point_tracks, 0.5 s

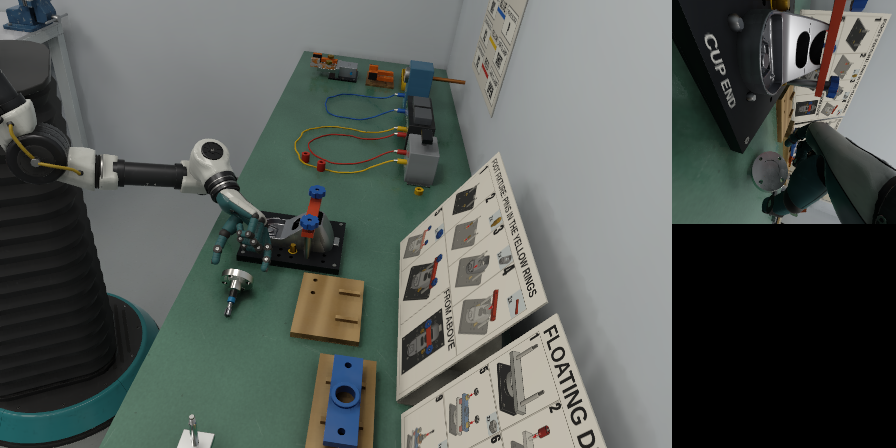R -184 73 951, -15 93 -33, 99 14 -3, 55, tips 15 -1 124, 15 94 125, 6 43 74, -10 40 66, -21 39 60. Base. Camera 1511, 10 -80 -59
0: (252.4, 203.5, 0.991)
1: (220.9, 257.8, 0.953)
2: (259.1, 263.4, 0.950)
3: (0.015, -0.001, 0.124)
4: (0.015, 0.094, 0.125)
5: (0.006, 0.043, 0.074)
6: (-0.010, 0.040, 0.066)
7: (-0.021, 0.039, 0.060)
base: (0.000, 0.000, 0.000)

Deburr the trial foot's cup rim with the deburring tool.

0: (252.0, 203.9, 0.990)
1: (217.5, 257.8, 0.953)
2: (262.0, 264.3, 0.950)
3: (0.015, -0.008, 0.123)
4: (0.019, 0.103, 0.124)
5: (0.004, 0.058, 0.111)
6: (-0.011, 0.045, 0.098)
7: (-0.020, 0.037, 0.079)
